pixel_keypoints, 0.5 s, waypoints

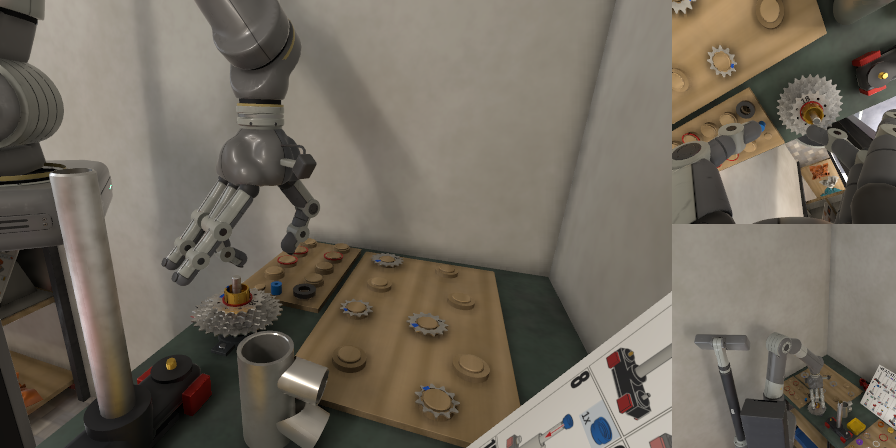R -103 41 522, -3 95 31, -76 18 -62, 58, tips 0 -41 165, 30 124 157, 0 40 167, -30 119 162. Camera 320, 4 -95 -31

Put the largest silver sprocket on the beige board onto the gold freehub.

R477424630486520634470546617t500500499i500500500m500500500r500507494
